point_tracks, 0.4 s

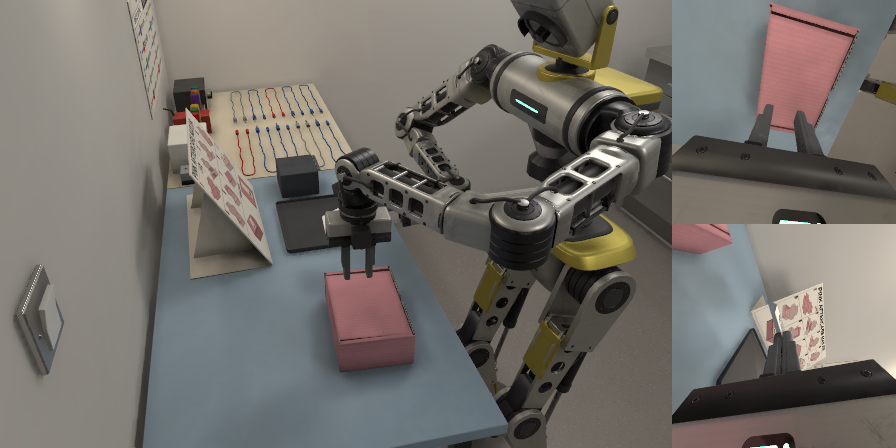R 73 -38 1298, -98 17 -5, -12 -84 -53, 0. L 40 87 1052, 2 85 52, 99 -8 10, 30. Base. Camera 789, -3 -85 -52
0: (418.2, 197.5, 1.304)
1: (367.3, 210.0, 1.304)
2: (366.5, 202.6, 1.293)
10: (356.9, 214.1, 0.989)
11: (370.2, 268.5, 1.054)
12: (343.4, 271.1, 1.049)
base: (0.000, 0.000, 0.000)

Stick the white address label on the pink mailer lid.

0: (427.9, 219.0, 1.217)
1: (373.6, 233.5, 1.217)
2: (372.7, 225.7, 1.206)
10: (357.0, 214.4, 0.989)
11: (370.2, 268.8, 1.054)
12: (343.4, 271.3, 1.049)
